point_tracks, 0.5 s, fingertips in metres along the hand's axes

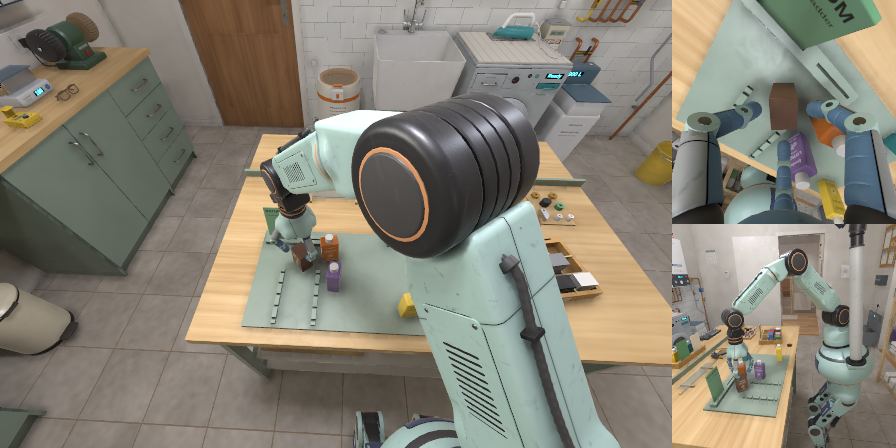R -94 59 698, 0 61 79, 99 -12 9, 59, tips 0 -37 146, 33 19 147, -32 19 146. Base. Camera 683, 0 -62 -78
0: (293.8, 216.6, 0.603)
1: (284.5, 247.3, 0.694)
2: (314.4, 243.5, 0.702)
3 thumb: (0.000, -0.037, 0.146)
4 index: (0.033, 0.019, 0.147)
5 middle: (-0.032, 0.019, 0.146)
base: (0.000, 0.000, 0.000)

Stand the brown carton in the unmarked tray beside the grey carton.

0: (295.2, 222.9, 0.621)
1: (286.0, 251.9, 0.713)
2: (315.0, 248.2, 0.720)
4 index: (0.032, 0.019, 0.146)
5 middle: (-0.032, 0.018, 0.146)
